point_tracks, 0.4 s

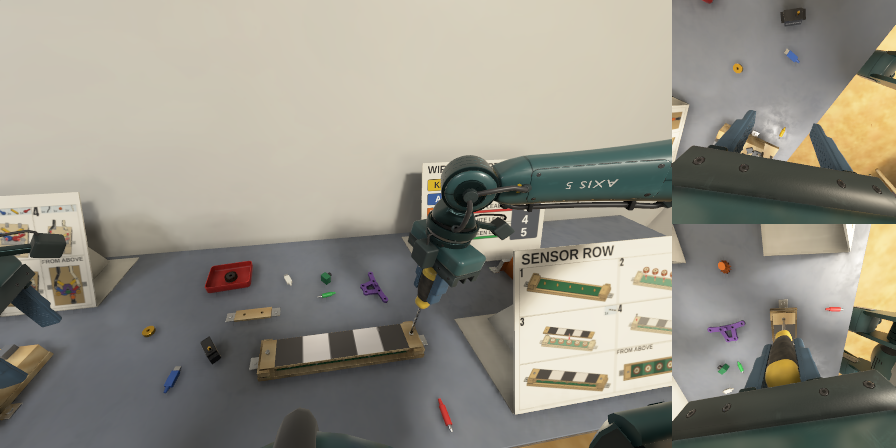R 168 119 412, -2 83 56, 32 54 -78, 29. L -416 164 304, -1 83 56, 42 51 -75, 76. Base. Head -8 34. Camera 519, 0 -83 -56
0: (445.7, 235.9, 0.345)
1: (418.0, 278.1, 0.431)
2: (435.0, 298.4, 0.393)
10: (-58.3, 284.0, 0.237)
11: (4.2, 380.3, 0.268)
12: (47.9, 314.5, 0.340)
base: (0.000, 0.000, 0.000)
head: (-0.138, 0.600)

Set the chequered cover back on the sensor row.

0: (445.9, 237.7, 0.344)
1: (424.6, 284.5, 0.421)
2: (427.3, 293.2, 0.405)
10: (-57.6, 284.3, 0.237)
11: (4.6, 380.5, 0.268)
12: (48.2, 314.7, 0.340)
head: (-0.137, 0.599)
